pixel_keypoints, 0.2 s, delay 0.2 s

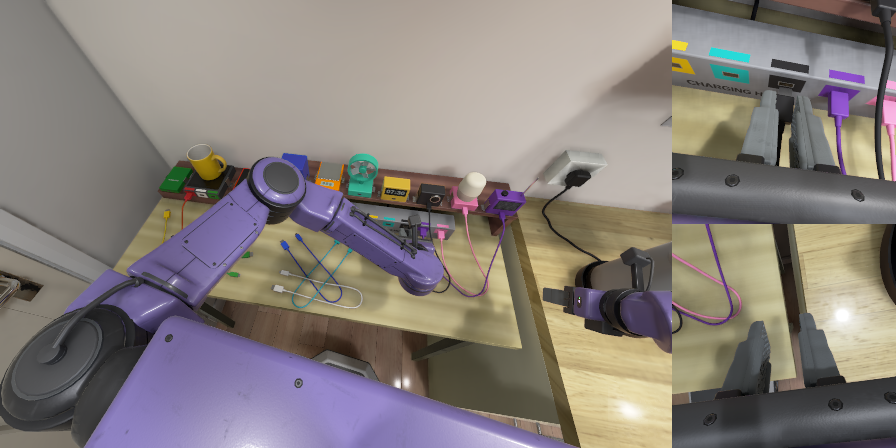R 470 153 534, 7 12 99, 99 13 -9, 28. L 200 31 720, 13 -34 93, 99 13 -8, 16. Base. Head 16 57. Camera 680, 0 -54 -84

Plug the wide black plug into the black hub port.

R778624500706604501734609499 L576535516572508513566506512 B500500500
